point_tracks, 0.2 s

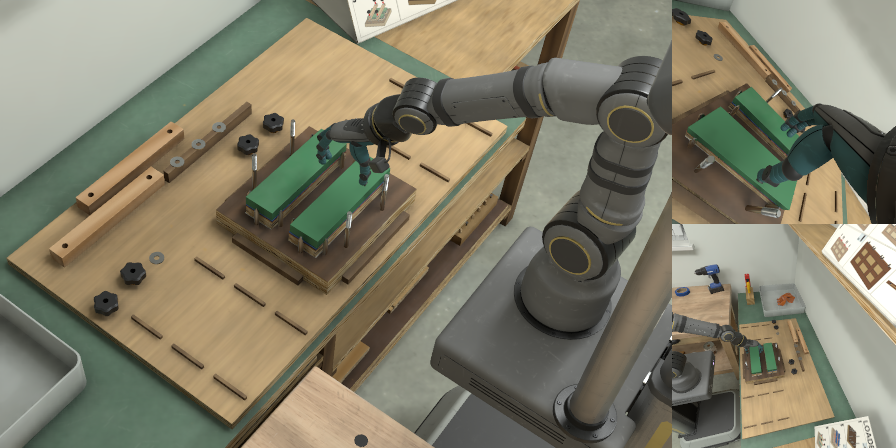R 12 -88 1573, -7 64 77, -81 -49 34, 62, tips 13 2 105, 17 76 105, 3 76 105. Base. Camera 1326, 6 -63 -78
0: (348.5, 111.3, 1.481)
1: (364.0, 179.3, 1.559)
2: (321.7, 154.8, 1.587)
3: (0.013, 0.002, 0.105)
4: (0.017, 0.076, 0.105)
5: (0.003, 0.076, 0.105)
base: (0.000, 0.000, 0.000)

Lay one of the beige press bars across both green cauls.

0: (349.4, 111.3, 1.480)
1: (365.1, 179.3, 1.559)
2: (322.5, 154.7, 1.586)
4: (0.017, 0.077, 0.105)
base: (0.018, 0.006, 0.000)
